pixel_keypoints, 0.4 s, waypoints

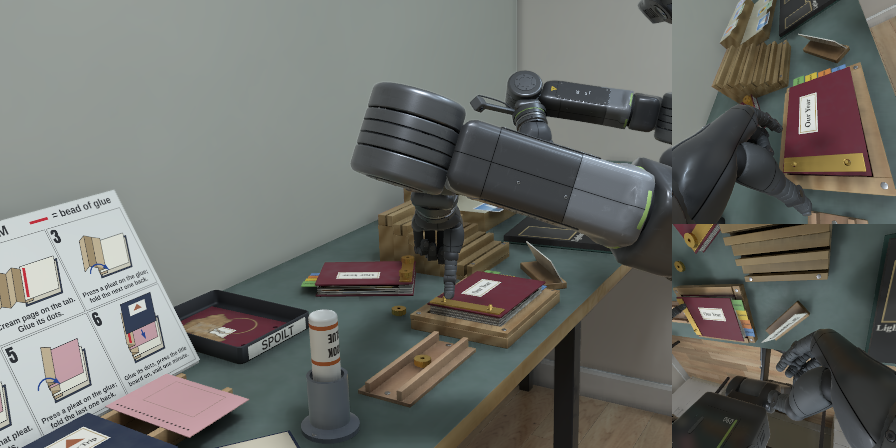R 382 -91 1434, 16 37 -92, -8 93 36, 26, tips 16 26 125, 21 67 126, 4 67 125, -12 68 121, -27 69 110. L 176 84 1222, 6 96 27, -17 27 -95, 67, tips 16 11 123, 15 -98 125, 6 -44 74, -10 -40 66, -21 -39 59. Base. Camera 495, -6 -96 -26

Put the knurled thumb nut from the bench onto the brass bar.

R684396500i500500500m500500500r500500500l500500500 L598465512609585522591567501t500486501i500522500m500500500r500500499l500500499 B500500500
